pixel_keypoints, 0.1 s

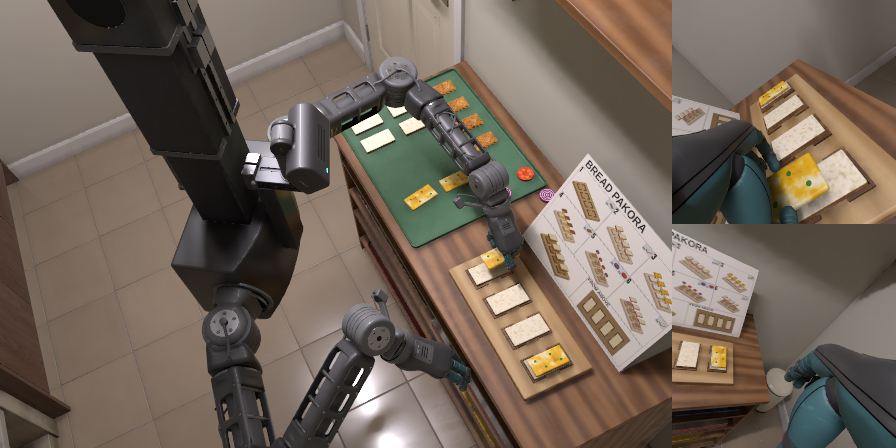R 188 280 1304, 14 52 84, 97 10 -23, 96, tips 15 -12 123, 21 106 124, 4 106 125, -13 107 122. L 415 81 1705, 13 51 85, -40 -76 52, 26, tips 16 -19 107, 17 -75 107, 7 -45 65, -10 -42 58. Base. Camera 2404, -14 -52 -84

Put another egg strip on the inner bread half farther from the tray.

R594680500566708500626721500 L675542480667569479674583483t500497499i501505499m500500500r500500500
